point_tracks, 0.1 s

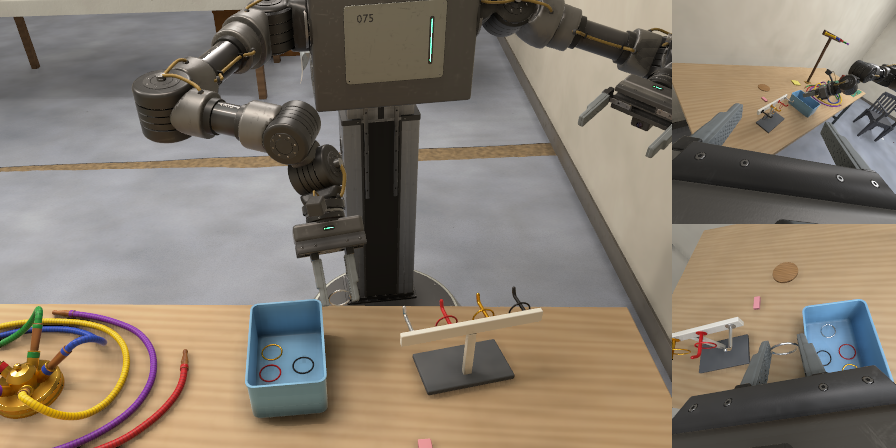R 6 114 933, 18 97 -18, -98 16 -12, 37. L 460 -149 964, -74 58 -34, -66 -50 56, 110. Camera 786, -5 -81 -58
0: (325.2, 221.7, 0.954)
1: (356.1, 292.1, 0.936)
2: (320.9, 298.3, 0.929)
10: (657.5, 94.4, 1.005)
11: (581.5, 115.8, 1.000)
12: (655.3, 149.2, 0.928)

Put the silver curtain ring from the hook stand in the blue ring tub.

0: (293.0, 235.8, 0.933)
1: (318.9, 308.9, 0.931)
2: (289.6, 313.8, 0.925)
10: (657.5, 94.4, 1.005)
11: (581.6, 115.9, 1.000)
12: (655.4, 149.2, 0.928)
